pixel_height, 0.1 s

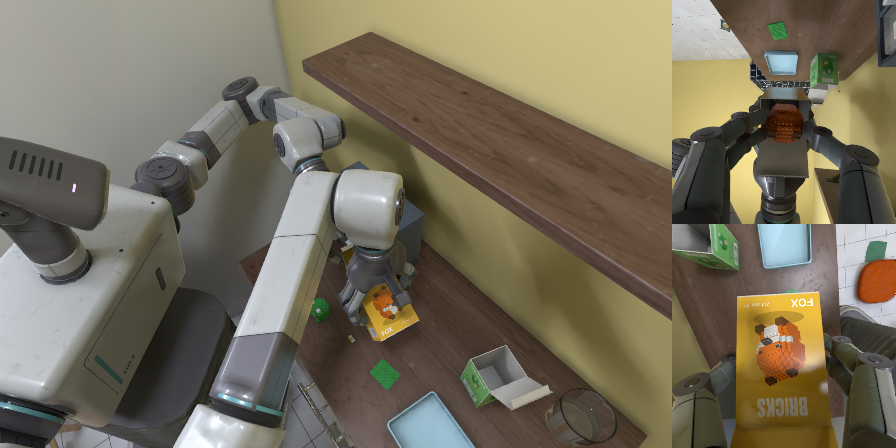R 20 558 286, 3 100 -6, -89 1 -45, 67, tips 0 -44 145, 12 39 146, -12 40 146. L -22 521 371, 41 45 -80, 89 0 45, 35, tips 0 27 145, 12 -25 146, -12 -26 146. Camera 761, -7 77 64, 100 10 0

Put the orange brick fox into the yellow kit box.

R379302202500500500486t500508499i500492499m500492499 L357258233501500502485t500491498i500506499m500508498
